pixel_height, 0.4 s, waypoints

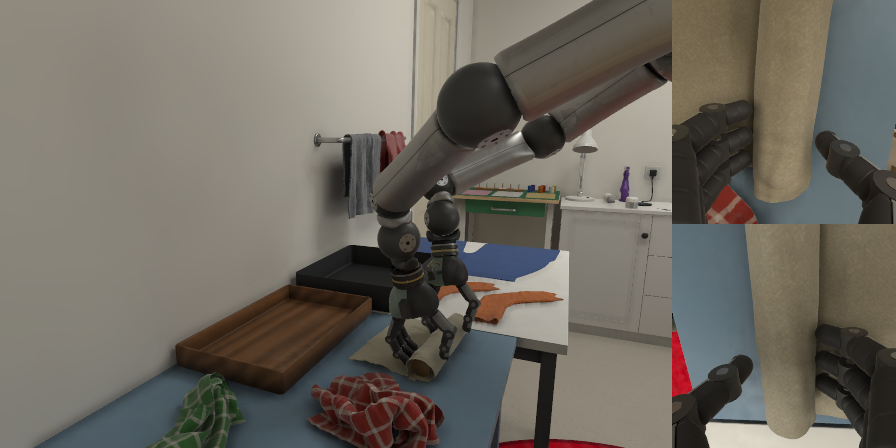R 248 409 961, 6 96 -26, -86 18 48, 50, tips 0 -35 145, 23 33 146, 0 33 147, -23 33 146. L 171 410 835, 25 96 8, 86 -19 -48, 51, tips 0 35 145, 23 -34 146, 0 -33 146, -23 -34 146. Camera 448, 0 19 98, 100 0 0

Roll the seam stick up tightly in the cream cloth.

R455311070509500516501t500500500i500500500m500500500r500500500 L431336070510501517501t500501500i500501500m500500500r500500500
